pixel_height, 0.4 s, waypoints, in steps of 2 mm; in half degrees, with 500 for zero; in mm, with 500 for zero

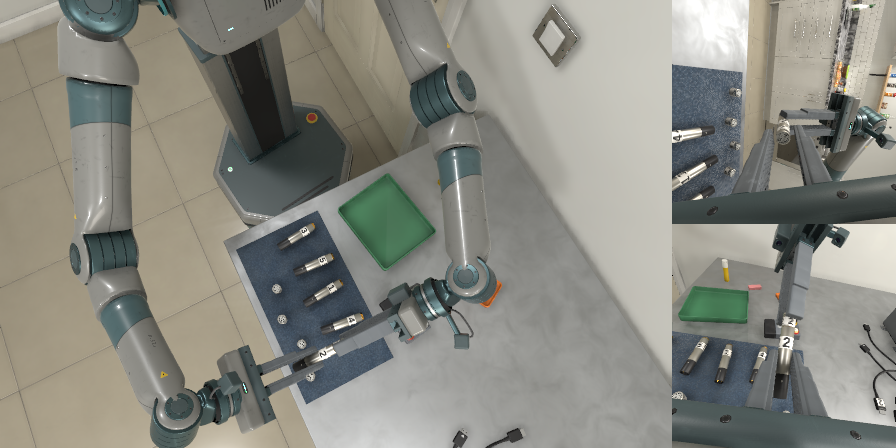R -48 858 -34, 76 57 31, 42 -6 -91, 19. L 13 831 -3, -81 44 -39, -27 -87 -41, 30. Camera 1906, 0 97 26, 100 0 0

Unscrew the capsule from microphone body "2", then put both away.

R311359524500500500481 L344342537487506494470
